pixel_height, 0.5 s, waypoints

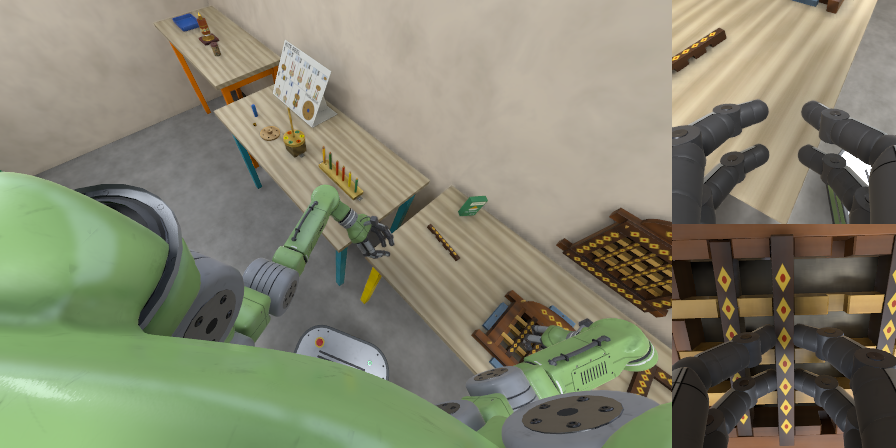R 586 797 39, 6 100 3, 64 -2 -77, 6, tips 19 -10 146, 18 12 147, -18 12 146, -18 -10 146. L 157 729 321, 74 57 -35, -43 0 -90, 23, tips 18 20 147, 18 -19 146, -18 -19 146, -18 19 147. Base. Camera 834, 0 87 49, 100 0 0

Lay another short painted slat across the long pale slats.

R533346027500500500494t499528483i500457469m500461473r500539473 L384247105500500500499t500499500i500501500m500501500r500500500 B500500500
